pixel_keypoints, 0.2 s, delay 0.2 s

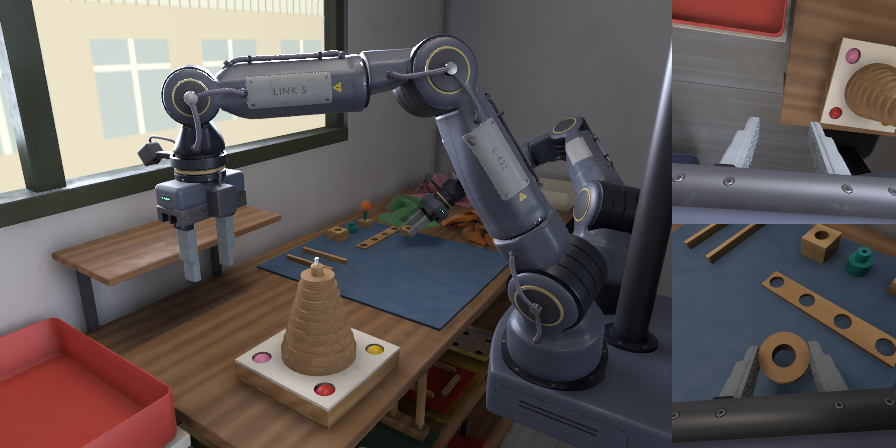R 224 15 1547, -74 66 14, -12 -33 94, 49. L -171 54 690, 1 94 33, 56 -28 78, 50. Base. Camera 591, 0 -94 -34

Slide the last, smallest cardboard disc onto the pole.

R597467443567511438560500434 L365430500 B500500500
